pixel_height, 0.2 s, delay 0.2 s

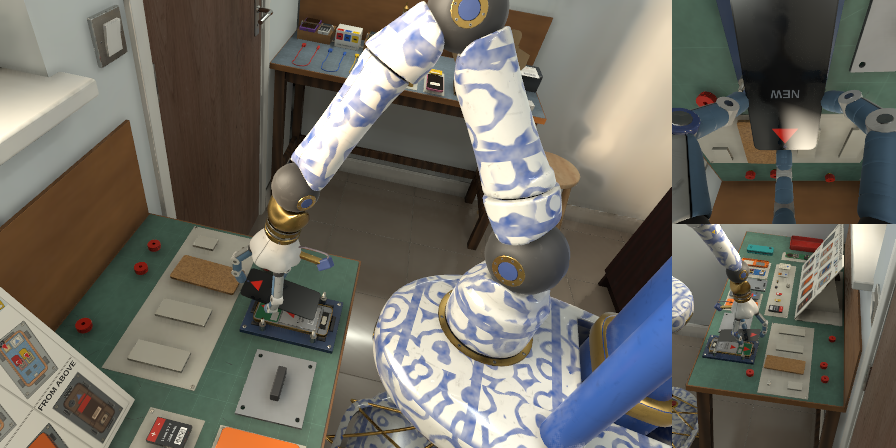R -53 654 538, -18 98 4, -65 -9 -75, 74, tips 0 -45 146, 40 24 146, -38 22 146. Base. Camera 737, 9 66 74, 99 -13 0

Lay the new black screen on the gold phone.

R276298045498500489485t500507499i494493499m501498500 B500500500
